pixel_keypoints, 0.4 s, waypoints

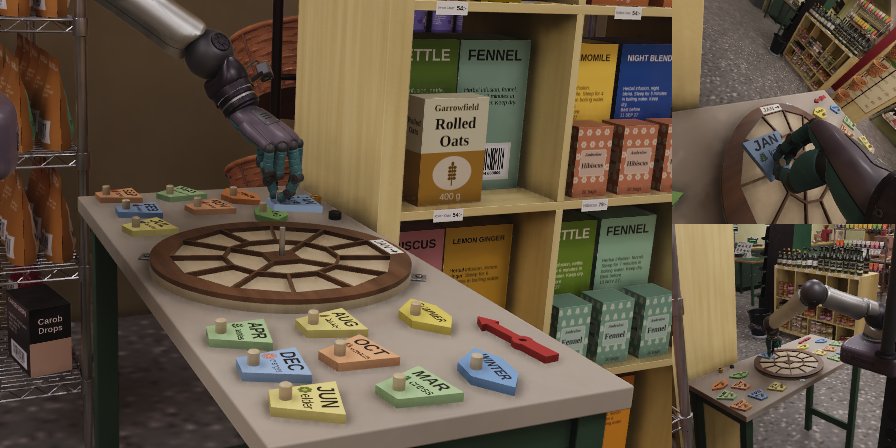R -85 -50 1510, 3 96 29, 84 14 -53, 4, tips 15 35 124, 24 53 126, 6 55 125, -10 42 56, -22 41 51. Base. Camera 437, 5 -96 -26

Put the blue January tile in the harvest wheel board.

R495373455497489458508491459t501510497i498493497m500495498r499501500l500501500 B500500500
